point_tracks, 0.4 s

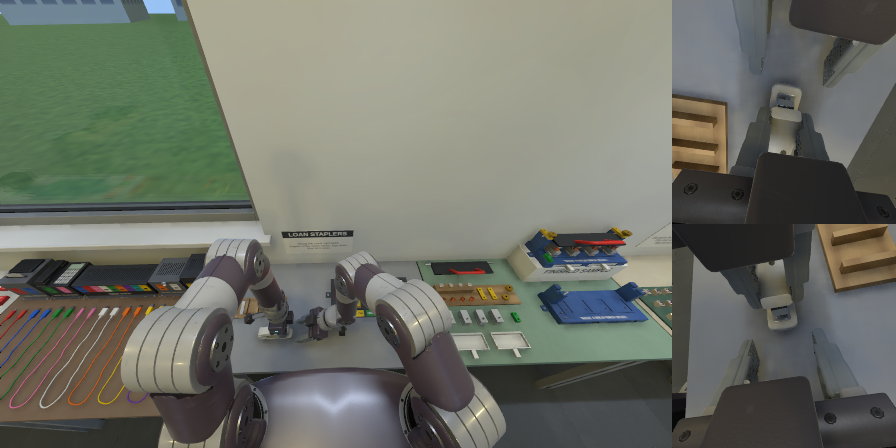R -132 393 827, -73 49 47, -3 -72 70, 56. L -190 379 811, -1 71 70, 3 70 -71, 28. Base. Camera 894, 0 -71 -70
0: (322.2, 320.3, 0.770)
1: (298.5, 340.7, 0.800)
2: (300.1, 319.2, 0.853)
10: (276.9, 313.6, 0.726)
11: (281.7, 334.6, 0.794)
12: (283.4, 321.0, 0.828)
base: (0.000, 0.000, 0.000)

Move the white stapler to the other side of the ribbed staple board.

0: (316.8, 321.2, 0.774)
1: (293.5, 339.9, 0.808)
2: (295.2, 321.3, 0.854)
10: (276.8, 314.1, 0.728)
11: (282.2, 333.5, 0.799)
12: (283.6, 322.7, 0.826)
